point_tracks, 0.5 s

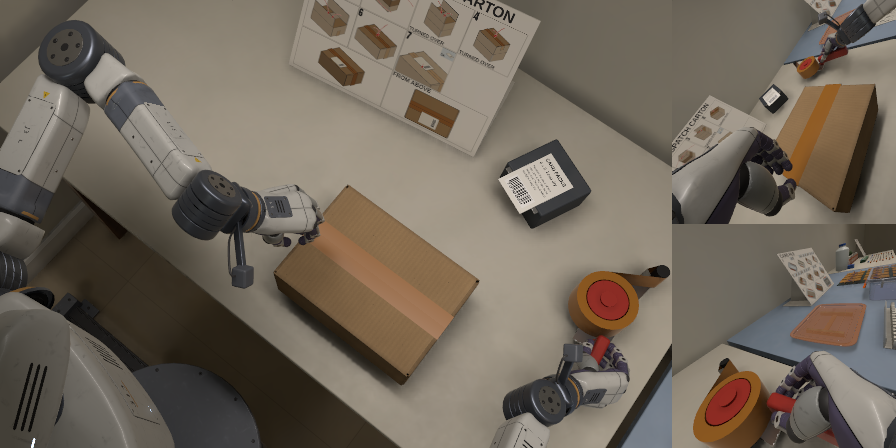R 456 213 1256, 29 -45 84, 93 35 -13, 17, tips 11 26 124, 19 59 126, 4 58 126, -12 55 120, -27 53 109. L -66 23 1157, 0 33 94, -95 28 -10, 12, tips 16 -35 122, 21 -60 124, 4 -64 124, -12 -69 122, -28 -69 109. Base. Camera 1317, 0 -33 -94
0: (603.4, 393.0, 1.155)
1: (591.5, 343.4, 1.259)
2: (612.7, 351.5, 1.254)
3: (0.011, 0.026, 0.124)
4: (0.019, 0.059, 0.126)
5: (0.004, 0.058, 0.126)
6: (-0.012, 0.055, 0.120)
7: (-0.027, 0.053, 0.109)
10: (288.5, 211.7, 1.043)
11: (283.0, 240.6, 1.155)
12: (302.5, 234.9, 1.158)
13: (0.016, -0.035, 0.122)
14: (0.021, -0.060, 0.124)
15: (0.004, -0.064, 0.124)
16: (-0.012, -0.069, 0.122)
17: (-0.028, -0.069, 0.109)
base: (0.000, 0.000, 0.000)

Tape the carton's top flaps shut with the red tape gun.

0: (597.7, 395.3, 1.180)
1: (591.3, 347.4, 1.281)
2: (603.6, 352.1, 1.278)
3: (0.016, 0.058, 0.112)
4: (0.020, 0.039, 0.117)
5: (0.005, 0.052, 0.124)
6: (-0.012, 0.051, 0.118)
10: (287.9, 211.7, 1.043)
11: (278.8, 241.8, 1.155)
12: (305.8, 233.9, 1.159)
13: (0.015, -0.027, 0.124)
14: (0.021, -0.066, 0.126)
15: (0.004, -0.066, 0.125)
16: (-0.012, -0.067, 0.122)
17: (-0.027, -0.070, 0.109)
